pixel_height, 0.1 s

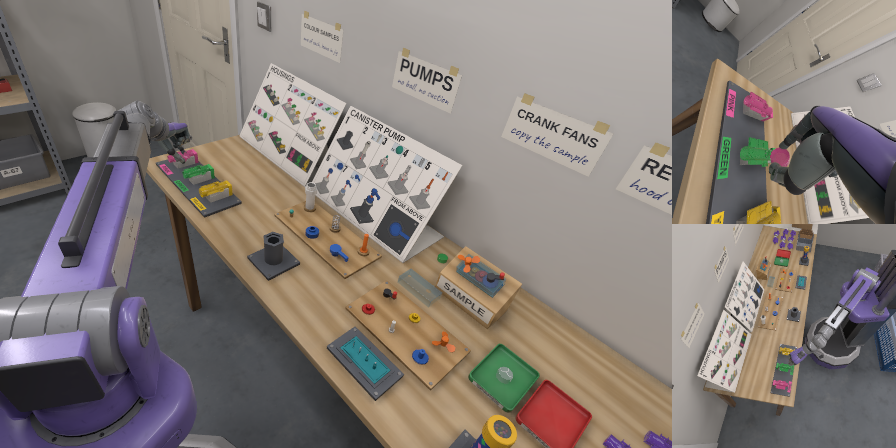R -400 623 1040, 35 92 16, -12 -13 99, 6, tips 15 28 121, 15 65 123, 7 32 71, -8 28 65, -17 31 56. Base. Camera 745, 6 63 78, 100 -10 0

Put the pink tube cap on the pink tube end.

R174154117497489484494t502521492i503478494m500500500r500500499l500500501 B500500500
